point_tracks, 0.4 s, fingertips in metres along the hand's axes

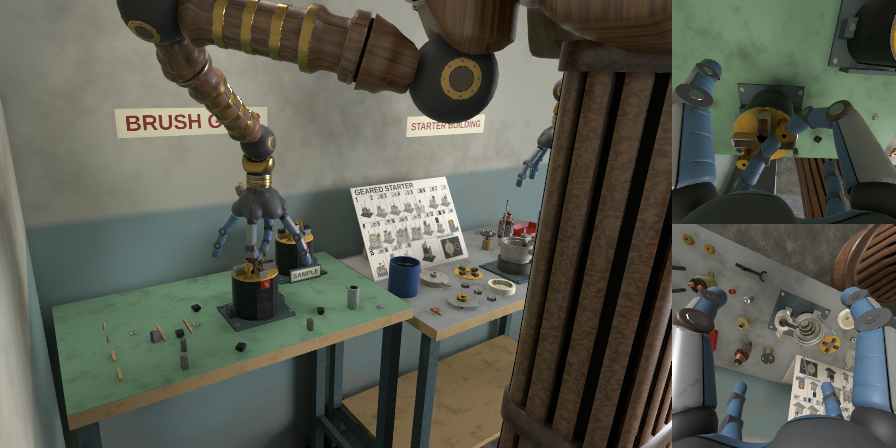R 692 -135 1500, -3 95 31, -99 2 -16, 195, tips 0 -110 179, 109 0 179, 0 109 179, -109 0 179. L -186 80 1162, -3 95 31, 16 -30 94, 19, tips 0 19 162, 116 0 177, 0 -20 163, -116 0 177. Base. Camera 1373, 3 -95 -31
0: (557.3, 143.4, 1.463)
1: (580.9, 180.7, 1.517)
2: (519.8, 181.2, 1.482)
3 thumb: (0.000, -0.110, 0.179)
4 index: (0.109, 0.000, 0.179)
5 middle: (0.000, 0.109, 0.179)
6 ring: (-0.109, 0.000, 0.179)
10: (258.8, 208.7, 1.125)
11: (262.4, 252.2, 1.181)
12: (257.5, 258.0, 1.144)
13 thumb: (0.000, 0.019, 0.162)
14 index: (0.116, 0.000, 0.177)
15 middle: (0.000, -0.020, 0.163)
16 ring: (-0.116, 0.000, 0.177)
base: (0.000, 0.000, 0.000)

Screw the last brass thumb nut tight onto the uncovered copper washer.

0: (557.3, 143.4, 1.463)
1: (580.9, 180.7, 1.517)
2: (519.7, 181.2, 1.482)
10: (259.3, 208.5, 1.125)
11: (263.0, 251.3, 1.185)
12: (257.4, 258.3, 1.140)
13 thumb: (0.000, 0.024, 0.162)
15 middle: (0.000, -0.025, 0.162)
